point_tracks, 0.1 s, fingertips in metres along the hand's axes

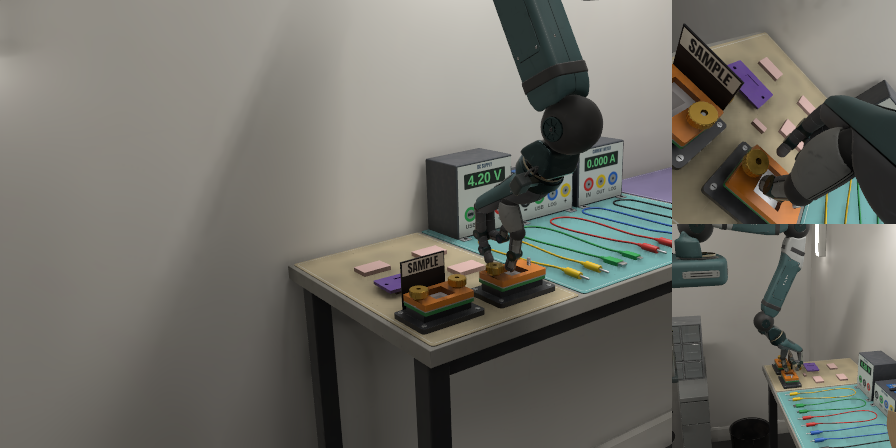R 241 51 1077, 7 95 29, -55 -21 81, 15, tips 16 26 124, 15 68 125, 6 43 74. Camera 430, -8 -95 -29
0: (497.8, 178.3, 1.042)
1: (507.1, 260.4, 1.063)
2: (489.7, 254.5, 1.091)
3 thumb: (0.016, 0.026, 0.124)
4 index: (0.015, 0.068, 0.125)
5 middle: (0.006, 0.043, 0.074)

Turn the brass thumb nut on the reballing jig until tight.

0: (486.1, 181.0, 1.034)
1: (496.9, 263.4, 1.055)
2: (478.6, 258.0, 1.082)
3 thumb: (0.016, 0.025, 0.125)
4 index: (0.015, 0.067, 0.125)
5 middle: (0.006, 0.044, 0.073)
